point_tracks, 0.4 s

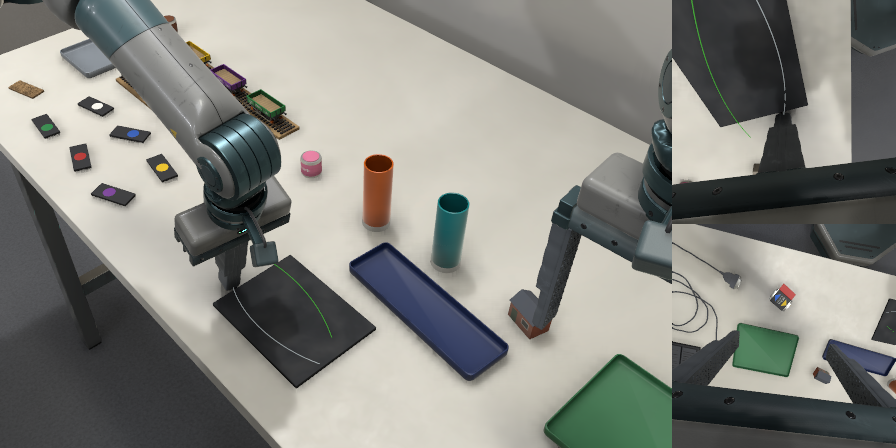R 230 108 596, 0 72 69, -72 -48 50, 128. L -140 70 971, -15 54 83, -82 39 -41, 0. Camera 737, -1 -72 -69
0: (665.7, 253.1, 0.513)
1: (709.6, 411.7, 0.559)
2: (541.5, 307.0, 0.633)
10: (231.9, 227.7, 0.871)
11: (221.7, 279.5, 0.967)
12: (235.1, 273.1, 0.975)

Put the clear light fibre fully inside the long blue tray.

0: (665.7, 253.3, 0.513)
1: (709.8, 411.8, 0.559)
2: (541.6, 307.2, 0.634)
10: (230.5, 219.0, 0.862)
11: (220.2, 272.2, 0.957)
12: (233.8, 265.7, 0.965)
